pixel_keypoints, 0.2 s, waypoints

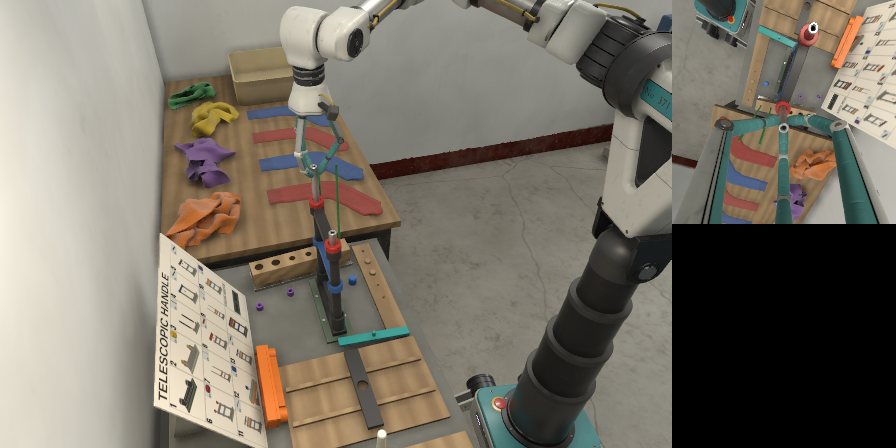R -48 -117 1015, 1 75 66, -100 5 -4, 11, tips 0 -12 199, 10 6 199, -11 6 199. Base. Camera 951, -2 -76 -65

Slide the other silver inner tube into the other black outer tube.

R475375535482445531474446532t500505499i493496498m507496498
